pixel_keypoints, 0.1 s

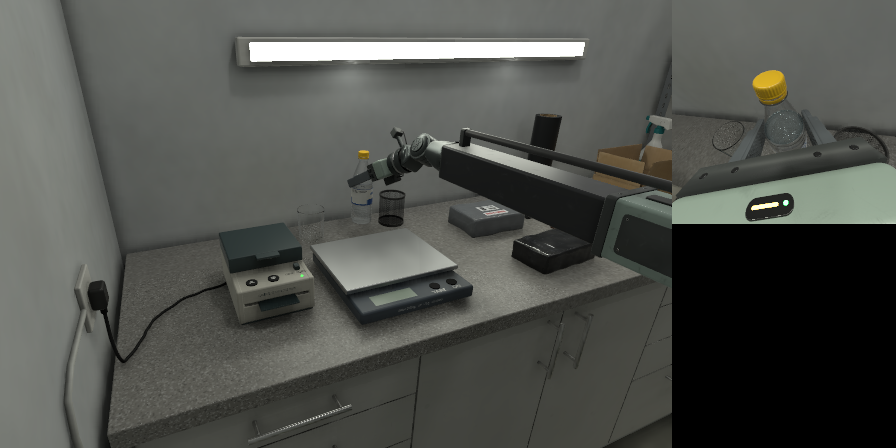R 72 -130 1217, -60 20 78, 73 -28 63, 60. Camera 531, 0 -92 -40

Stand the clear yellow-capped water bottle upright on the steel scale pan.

R552398489516422492531416488
